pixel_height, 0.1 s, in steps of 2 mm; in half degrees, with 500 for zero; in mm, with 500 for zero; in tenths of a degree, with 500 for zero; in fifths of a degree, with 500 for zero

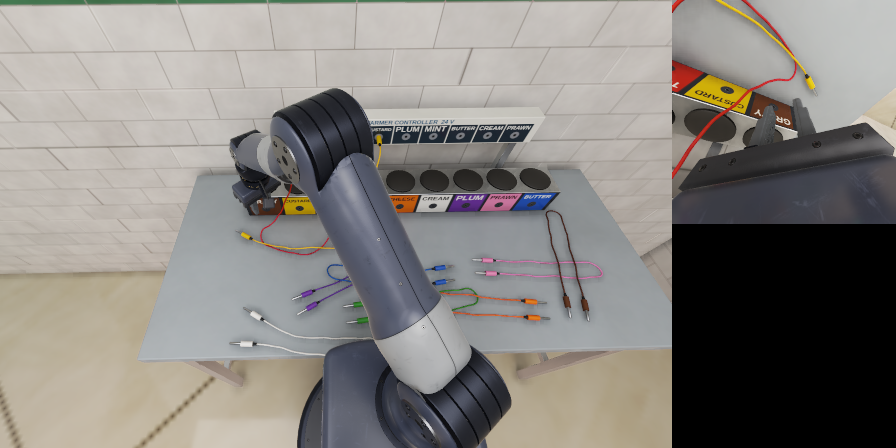R -205 651 517, -12 99 12, -71 0 -71, 28. Base. Head 0 55. Camera 1571, 0 82 57, 100 0 0

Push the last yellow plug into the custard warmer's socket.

R248217439500484500500 B500500500
